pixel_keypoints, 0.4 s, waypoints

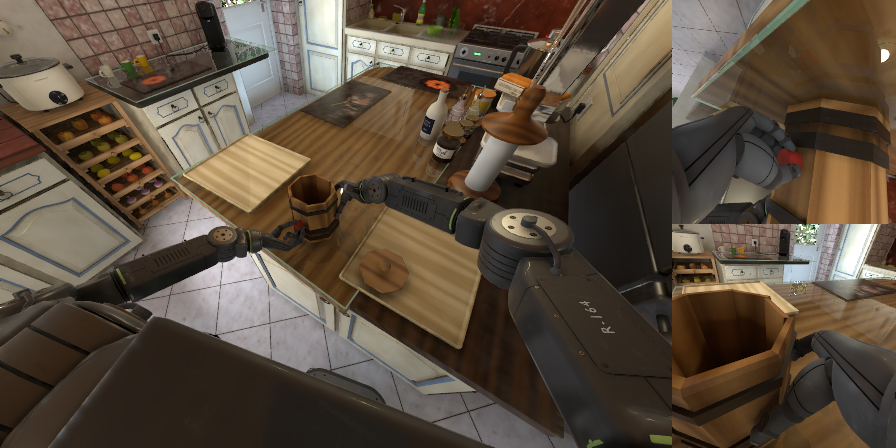R -6 -65 706, -56 57 60, -16 -78 60, 81, tips 12 -11 103, 22 86 105, 5 90 105, -8 34 56, -18 33 50. L -115 7 671, 64 -66 38, -59 -75 -31, 13, tips 12 -26 104, 20 -51 105, 4 -53 105, -9 -36 47, -18 -35 43. Base. Head 18 52. Camera 611, 0 -61 -79

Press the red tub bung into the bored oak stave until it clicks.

R523425507502484505496450505t500500500i501491502m500500500r500500499l500500500 L430546498458499501462506495t502480493i498509497m501510496r500501500l500500500 B500500500 E500500
